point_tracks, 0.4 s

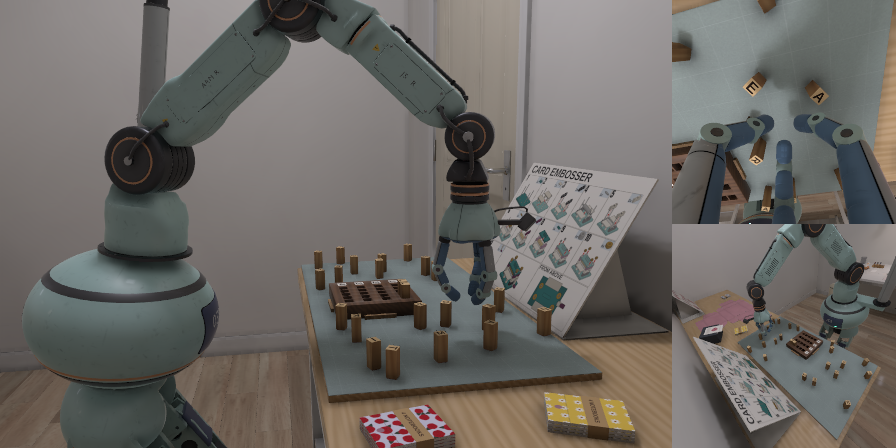R 216 111 872, 3 98 19, -58 17 -80, 25, tips 0 -21 146, 18 10 147, -18 10 147. Base. Camera 364, -3 -98 -18
0: (468.3, 218.5, 0.850)
1: (472.6, 287.4, 0.890)
2: (462.0, 294.8, 0.855)
3: (0.000, -0.021, 0.146)
4: (0.018, 0.010, 0.147)
5: (-0.018, 0.010, 0.147)
base: (0.000, 0.000, 0.000)

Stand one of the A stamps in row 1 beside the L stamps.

0: (491.5, 228.4, 0.809)
1: (497.6, 300.9, 0.845)
2: (482.2, 308.1, 0.815)
3: (0.000, -0.020, 0.146)
4: (0.017, 0.010, 0.147)
5: (-0.017, 0.011, 0.147)
